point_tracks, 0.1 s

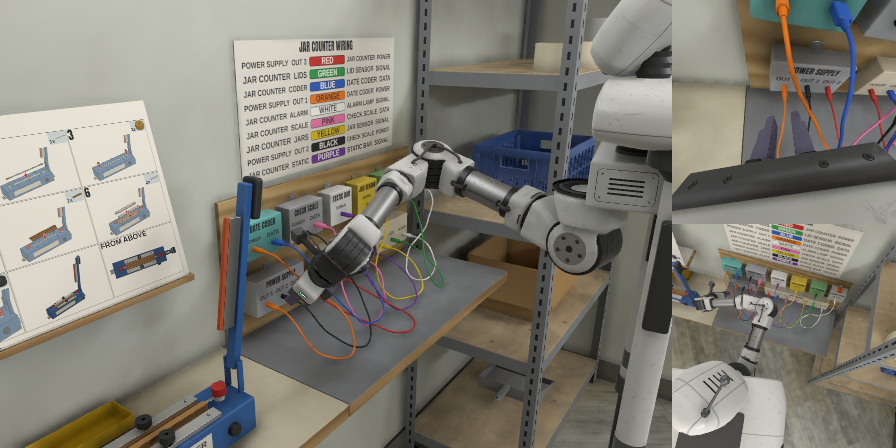R -84 146 1176, -47 44 76, 50 -58 64, 21. Base. Camera 654, -1 -95 -32
0: (320.9, 272.0, 1.085)
1: (289.2, 300.2, 1.163)
2: (299.8, 287.2, 1.189)
base: (0.000, 0.000, 0.000)

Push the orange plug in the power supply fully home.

0: (301.3, 277.9, 1.110)
1: (275.5, 303.6, 1.196)
2: (286.9, 290.4, 1.220)
